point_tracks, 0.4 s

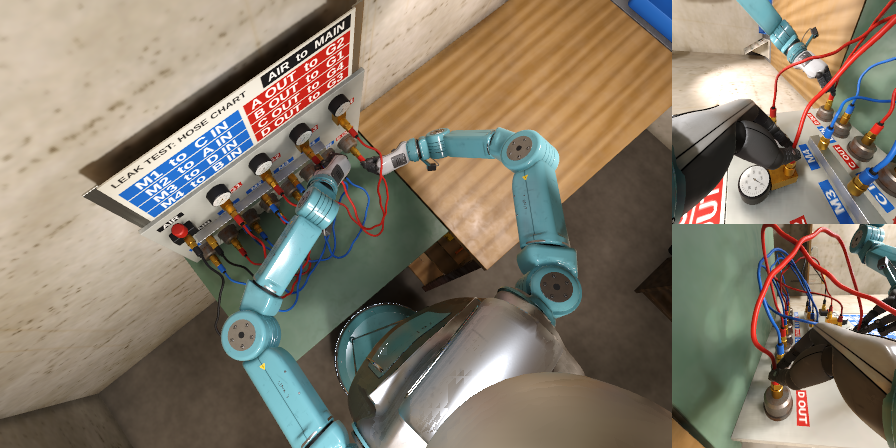R 92 -187 1248, -65 -21 73, -68 60 -42, 0, tips 20 39 125, 16 57 126, 6 44 70. L -34 -149 1034, -43 -33 84, -77 61 -16, 0, tips 19 -34 125, 17 -51 125, 6 -45 65. Base. Camera 2104, 0 -25 -97
0: (396.0, 164.9, 1.160)
1: (367.9, 158.6, 1.252)
2: (363.5, 162.2, 1.244)
3: (0.020, 0.039, 0.125)
4: (0.016, 0.057, 0.126)
5: (0.006, 0.044, 0.070)
10: (342.9, 173.8, 0.934)
11: (318.0, 165.0, 1.033)
12: (324.3, 160.2, 1.036)
13: (0.019, -0.034, 0.125)
14: (0.017, -0.051, 0.125)
15: (0.006, -0.045, 0.065)
base: (0.000, 0.000, 0.000)

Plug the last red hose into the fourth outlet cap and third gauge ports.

0: (395.4, 166.0, 1.163)
1: (367.5, 159.3, 1.255)
2: (363.1, 162.8, 1.246)
3: (0.015, 0.037, 0.124)
4: (0.016, 0.056, 0.125)
5: (0.006, 0.043, 0.072)
10: (342.8, 175.2, 0.938)
11: (317.4, 166.4, 1.036)
12: (323.7, 161.6, 1.039)
13: (0.017, -0.050, 0.119)
14: (0.019, -0.041, 0.120)
15: (0.006, -0.044, 0.069)
